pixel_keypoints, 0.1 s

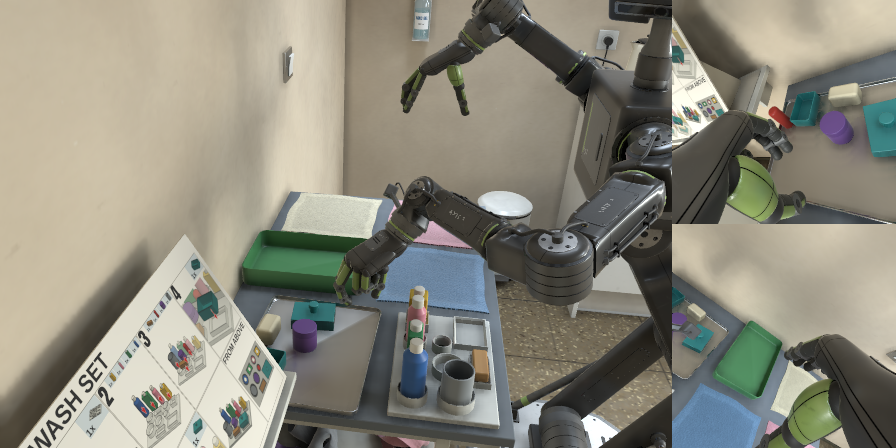R 203 -235 1248, -1 88 47, -99 -9 15, 96, tips 15 -12 123, 21 106 124, 4 106 125, -13 107 122, -28 104 102. L 47 134 1163, -7 89 44, 92 -11 37, 44, tips 15 -17 124, 24 -77 126, 7 -76 125, -10 -40 66, -22 -39 59. Base. Camera 818, 1 -88 -47

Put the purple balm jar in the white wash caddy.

R603237500 L511525511522601513490612509t500500500i500500500m500500500r500500499l500500500 B500500500
